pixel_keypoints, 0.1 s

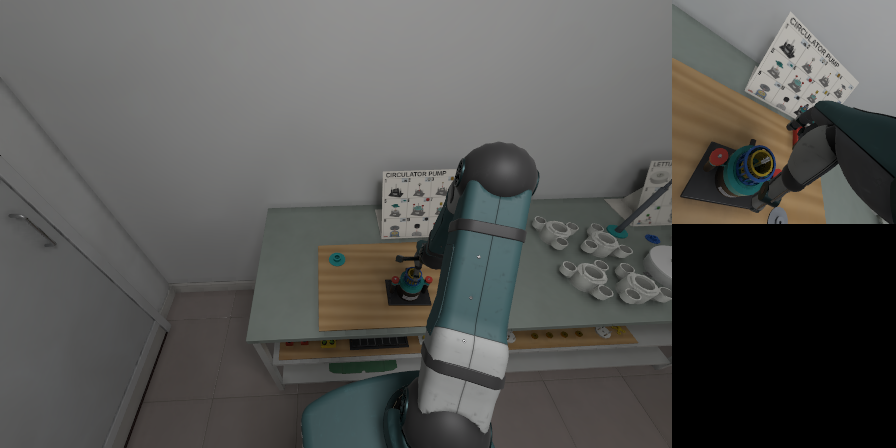R 273 137 948, -1 68 73, 29 -70 65, 72, tips 15 -12 123, 15 106 124, 6 43 74. Camera 1739, 0 -68 -73

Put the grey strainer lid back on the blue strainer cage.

R590526498580573506583548491t500517500i500489502m500500500
